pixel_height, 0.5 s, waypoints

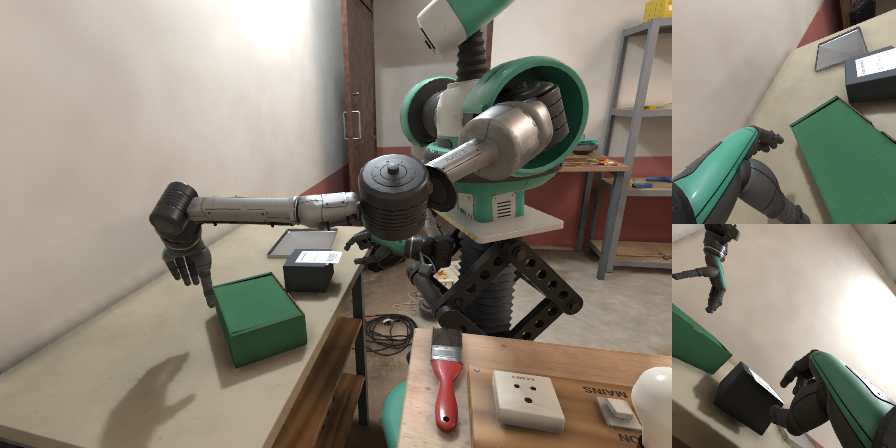R 24 370 878, -79 53 31, -53 -84 8, 16, tips 15 25 124, 15 69 126, 6 43 74, -10 40 66, -21 39 60. L -277 326 640, 7 100 4, 47 0 -88, 96, tips 15 12 123, 21 -106 124, 4 -106 125, -12 -107 122, -28 -104 102. Base. Camera 456, -2 31 95, 100 6 0

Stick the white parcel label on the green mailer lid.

R338256078499501499499t500500500i500500500m500501500r500500501l500500500 L205288130t500500500i500500500m500500500r500500500l500499500 B500500500
